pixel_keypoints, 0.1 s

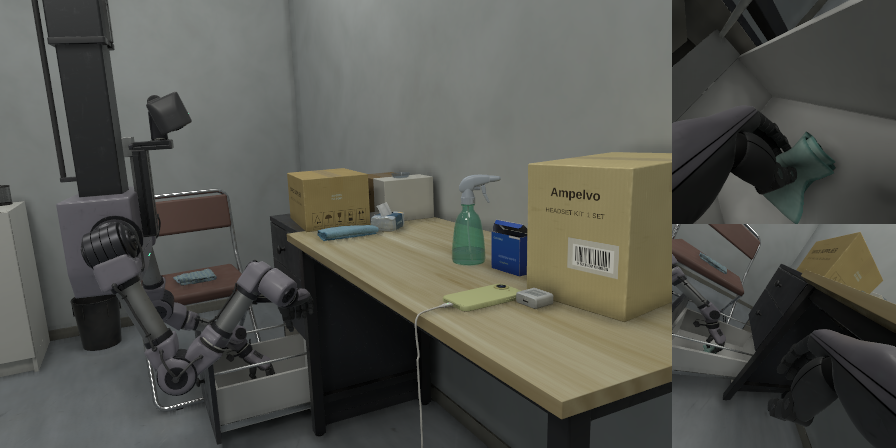R -121 275 1441, 11 87 49, 13 -50 86, 36, tips 15 22 124, 23 72 125, 5 72 125, -13 73 122, -34 73 109. L -287 628 1983, 5 98 19, -99 3 11, 17, tips 15 -31 124, 22 -64 125, 5 -64 125, -12 -62 121, -31 -62 109. Base. Camera 1108, -6 -98 -19

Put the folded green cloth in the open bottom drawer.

R450592500t500500500i500499499m500501500r500500500l500501500 L423698500420741501432741500t500503499i500496499m500496500r500496500l499495500 B500500500
